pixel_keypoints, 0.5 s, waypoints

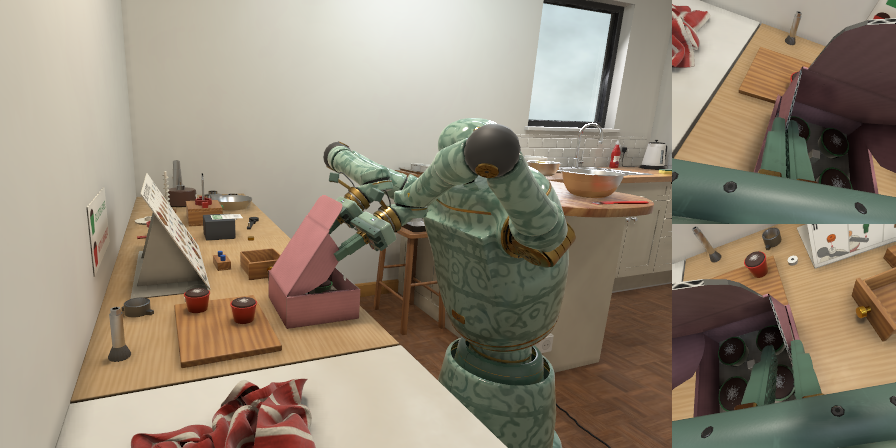R -46 31 1114, -73 68 -11, -30 -18 94, 16. L 7 67 975, -81 55 -22, -42 -27 86, 1. Base. Camera 448, 3 -97 -23

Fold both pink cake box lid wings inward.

R522457508491505510487501503 L544499499501543497503545503 B500500500
